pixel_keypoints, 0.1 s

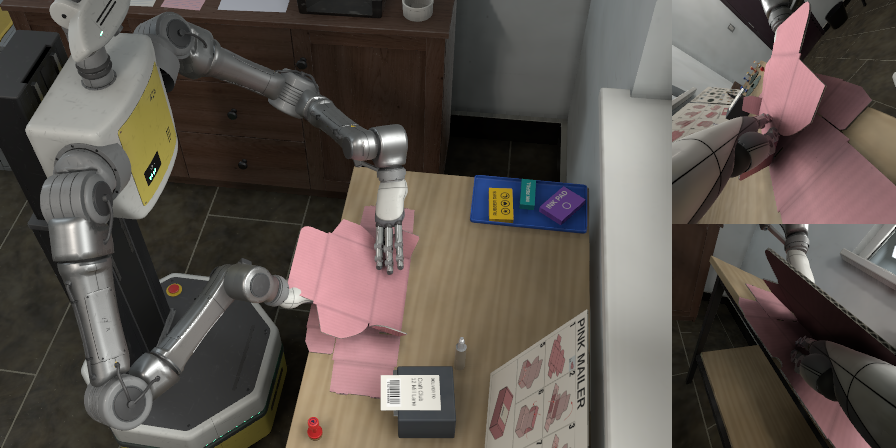R -51 195 1876, 16 62 77, 92 -37 11, 37, tips 32 109 95, 28 155 103, 5 169 106, -20 157 104. L 140 36 1946, 30 68 66, 22 -73 65, 38, tips 31 -106 97, 30 -156 103, 5 -165 110, -19 -156 106. Base. Camera 2259, -6 -65 -76

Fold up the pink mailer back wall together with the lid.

R469585504464638503489622504t498494507i500499502m500495506r501499501 L544481506562512509558548506t496516517i502502502m500501501r500500500
